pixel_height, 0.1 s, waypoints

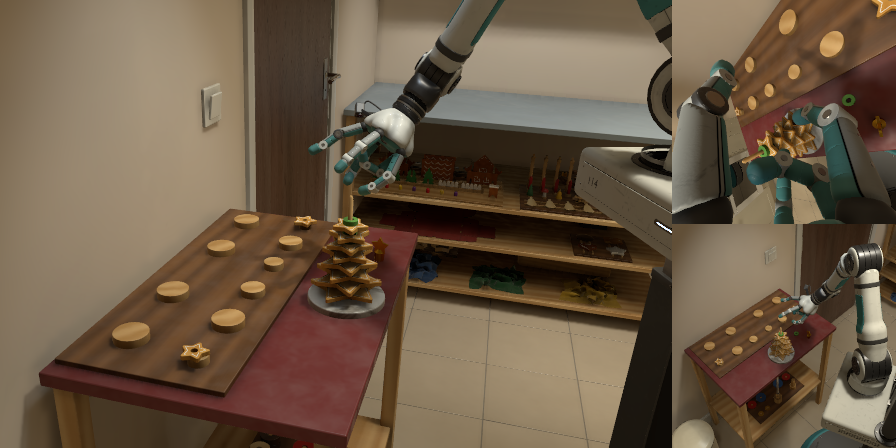R 47 374 1118, -59 75 -29, 81 53 -26, 80, tips 0 -93 146, 29 -10 146, -12 -17 93, -18 25 147, -86 -28 147. Base. Camera 566, 1 38 92, 100 -4 0

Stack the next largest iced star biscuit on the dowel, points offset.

R348181178500508500499i501500500m500500500r500500500l500500500 B500501500
